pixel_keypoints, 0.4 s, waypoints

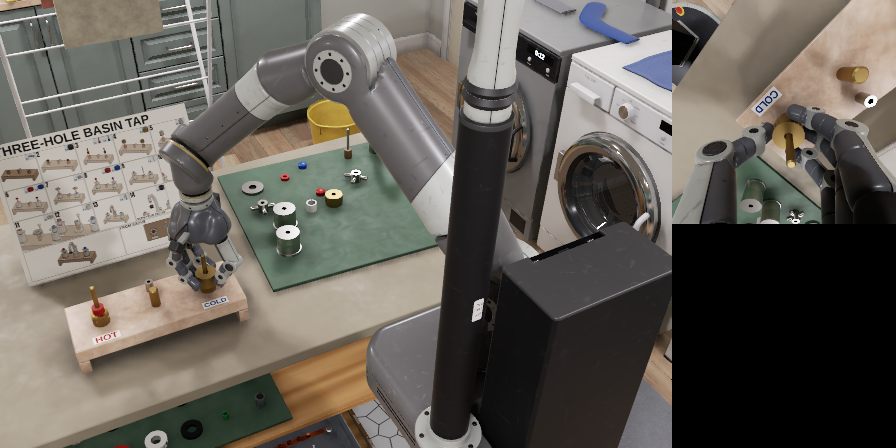R -249 97 1444, 1 79 61, -93 -22 30, 34, tips 0 -24 175, 30 12 175, 0 33 179, -30 13 175. Base. Camera 1054, -2 -79 -61

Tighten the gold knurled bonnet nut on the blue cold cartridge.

R362502498372584493369566502t500516494i500501500m500477494r500502500 B500500500
